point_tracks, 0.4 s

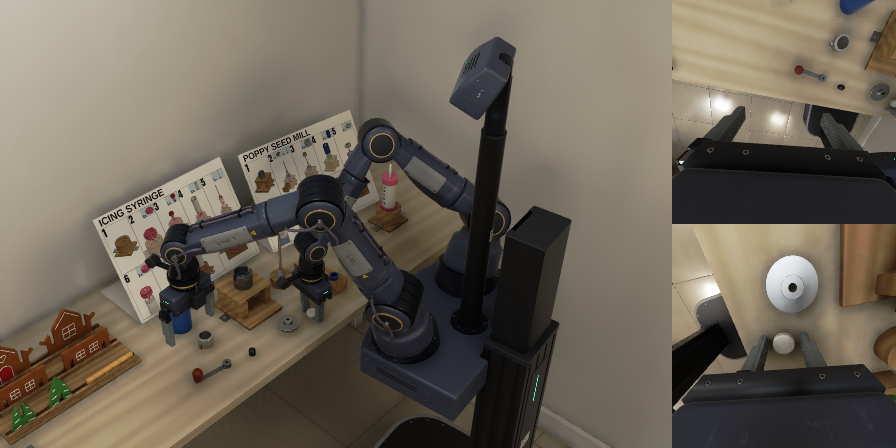R -62 233 2224, 0 81 59, -65 -45 62, 45. L -321 223 1857, 0 81 59, 60 -47 64, 110. Base. Camera 2322, 1 -81 -59
0: (310.5, 276.5, 2.153)
1: (319.2, 317.9, 2.204)
2: (303.6, 305.2, 2.244)
10: (183.8, 282.4, 1.786)
11: (210.1, 308.2, 1.899)
12: (167.8, 340.5, 1.815)
base: (0.000, 0.000, 0.000)

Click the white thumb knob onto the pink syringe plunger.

0: (310.4, 276.3, 2.152)
1: (313.7, 313.3, 2.217)
2: (308.9, 309.3, 2.230)
10: (183.9, 282.4, 1.786)
11: (210.1, 308.3, 1.899)
12: (167.8, 340.5, 1.815)
base: (0.000, 0.000, 0.001)
